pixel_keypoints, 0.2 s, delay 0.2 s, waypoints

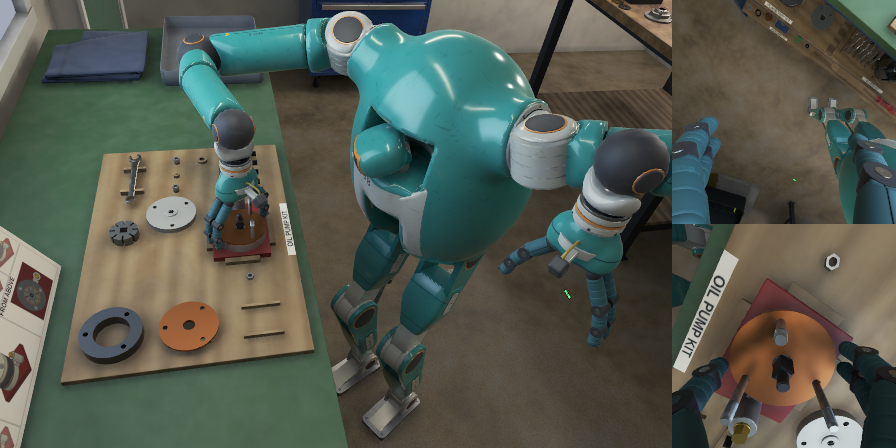R -199 3 1083, -8 72 69, -68 47 -57, 112, tips 0 -66 145, 12 63 147, -12 63 147. L 299 102 728, -8 72 69, -66 -56 51, 126, tips 0 75 145, 12 -74 147, -12 -74 147. Base. Camera 822, 7 -72 -69

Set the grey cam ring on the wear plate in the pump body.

R401421486428468489376513485t500501500i500501500m500502500 L748519499670562500761661501 B500500500
